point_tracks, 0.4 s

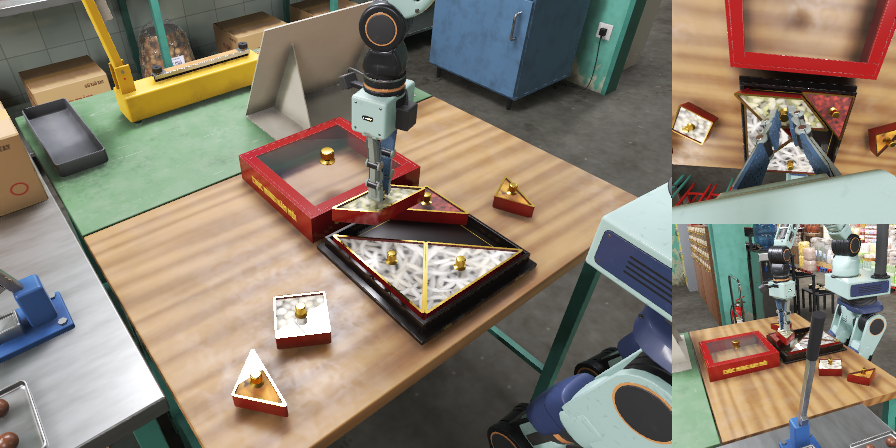R 75 -65 906, 2 77 64, 55 -54 64, 15. Camera 656, -2 -77 -64
0: (381.5, 123.3, 0.829)
1: (373.7, 190.2, 0.895)
2: (383.7, 180.2, 0.917)

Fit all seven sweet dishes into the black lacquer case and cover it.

0: (381.2, 138.6, 0.848)
1: (375.7, 200.9, 0.918)
2: (381.3, 195.1, 0.931)
